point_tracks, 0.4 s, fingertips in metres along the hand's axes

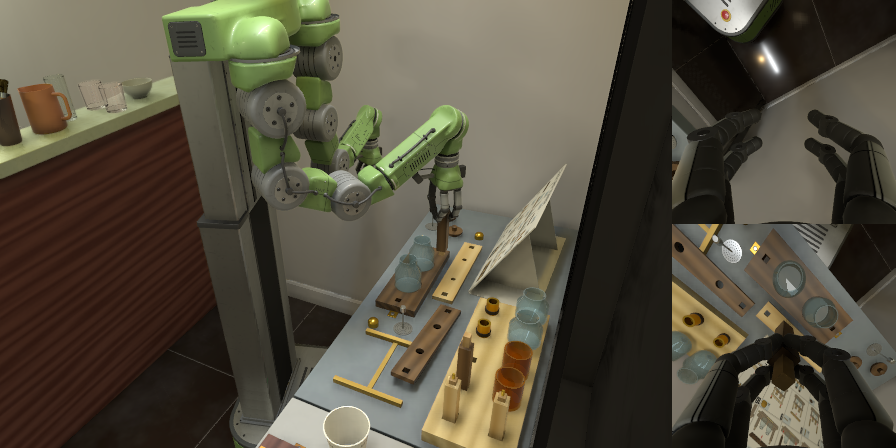R 287 -24 1323, 6 86 50, -28 -47 84, 0, tips 19 -7 146, 18 7 146, -18 7 146, -18 -7 146. L 129 -148 1835, 6 86 51, -52 -41 75, 51, tips 19 34 146, 18 -34 146, -18 -34 146, -18 33 146. Base. Camera 878, -6 -86 -51
0: (444.9, 172.9, 1.263)
1: (444.4, 215.7, 1.315)
2: (440.9, 212.3, 1.332)
3 thumb: (0.019, -0.007, 0.146)
4 index: (0.018, 0.007, 0.146)
5 middle: (-0.018, 0.007, 0.146)
6 ring: (-0.018, -0.007, 0.146)
10: (369.1, 152.9, 1.774)
11: (364.5, 179.8, 1.862)
12: (375.6, 186.5, 1.809)
13 thumb: (0.019, 0.034, 0.146)
14 index: (0.018, -0.034, 0.146)
15 middle: (-0.018, -0.034, 0.146)
16 ring: (-0.018, 0.033, 0.146)
base: (0.000, 0.000, 0.000)

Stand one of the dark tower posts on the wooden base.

0: (436.4, 156.4, 1.343)
1: (436.1, 197.2, 1.396)
2: (433.0, 194.1, 1.413)
3 thumb: (0.018, 0.007, 0.139)
4 index: (0.018, -0.016, 0.133)
5 middle: (-0.018, -0.016, 0.133)
6 ring: (-0.018, 0.018, 0.133)
10: (369.0, 152.9, 1.774)
11: (364.5, 179.8, 1.862)
12: (375.5, 186.5, 1.808)
13 thumb: (0.019, 0.033, 0.146)
14 index: (0.018, -0.033, 0.146)
16 ring: (-0.018, 0.034, 0.146)
